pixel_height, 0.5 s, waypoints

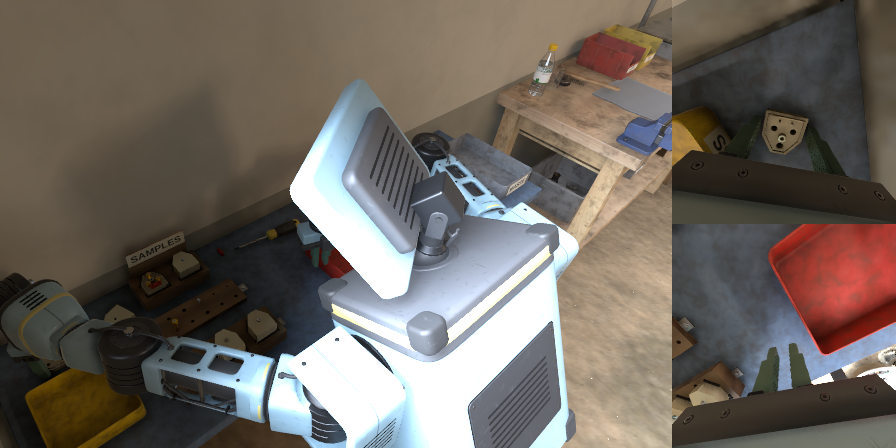R 24 875 805, 0 100 -1, 92 0 40, 15. L -556 959 556, 1 100 -1, -17 1 99, 62. Base. Camera 973, 5 68 73, 100 -7 0

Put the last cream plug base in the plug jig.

R319259098500501500500 L047357015500500500481 B500500500
